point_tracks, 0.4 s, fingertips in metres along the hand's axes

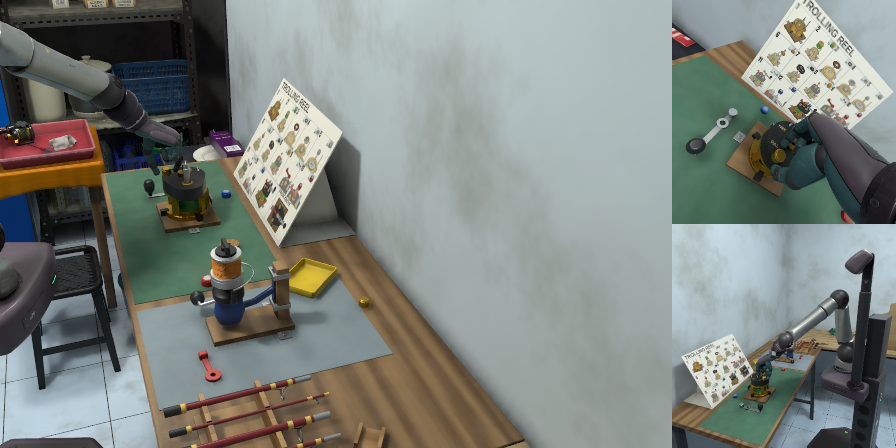R -403 -132 1609, -2 88 48, 91 -18 38, 17, tips 15 24 125, 15 70 126, 7 43 73, -10 42 64, -22 40 58. Base. Camera 794, 3 -88 -48
0: (160.1, 119.3, 1.551)
1: (157.3, 168.5, 1.602)
2: (173.1, 166.1, 1.616)
3 thumb: (0.015, 0.024, 0.125)
4 index: (0.015, 0.070, 0.126)
5 middle: (0.007, 0.043, 0.073)
6 ring: (-0.010, 0.042, 0.064)
7 little: (-0.022, 0.040, 0.058)
base: (0.000, 0.000, 0.000)

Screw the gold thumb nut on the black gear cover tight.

0: (159.9, 119.2, 1.551)
1: (157.5, 168.8, 1.599)
2: (172.6, 165.7, 1.617)
5 middle: (0.007, 0.043, 0.074)
6 ring: (-0.010, 0.040, 0.065)
7 little: (-0.022, 0.039, 0.059)
